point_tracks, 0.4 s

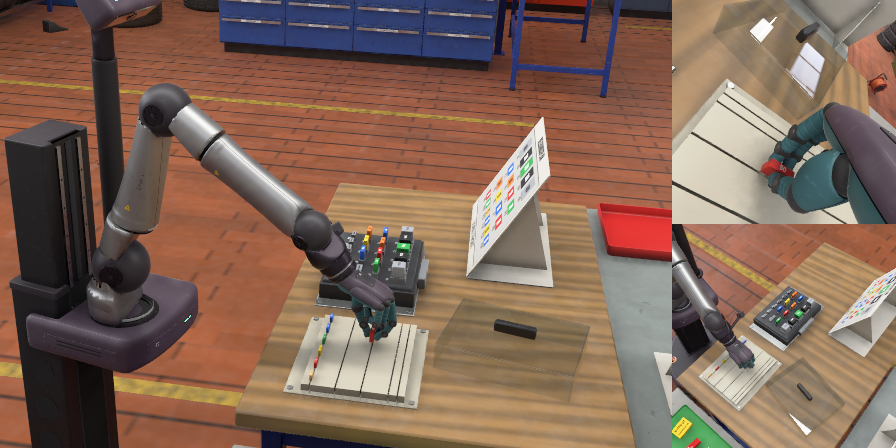R 71 204 1717, 1 92 40, 98 6 -16, 3, tips 15 37 124, 23 56 126, 7 55 125, -10 40 61, -21 40 55. Base. Camera 935, 3 -91 -41
0: (372.8, 273.7, 1.669)
1: (366.2, 329.5, 1.719)
2: (378.2, 330.5, 1.715)
3: (0.015, 0.037, 0.124)
4: (0.023, 0.056, 0.126)
5: (0.007, 0.055, 0.125)
6: (-0.010, 0.040, 0.061)
7: (-0.021, 0.040, 0.055)
base: (0.000, 0.000, 0.000)

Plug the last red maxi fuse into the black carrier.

0: (369.4, 236.3, 1.715)
1: (363.8, 291.8, 1.765)
2: (374.0, 292.6, 1.762)
3: (0.018, 0.062, 0.113)
4: (0.021, 0.043, 0.120)
5: (0.005, 0.043, 0.118)
6: (-0.010, 0.041, 0.057)
7: (-0.021, 0.040, 0.053)
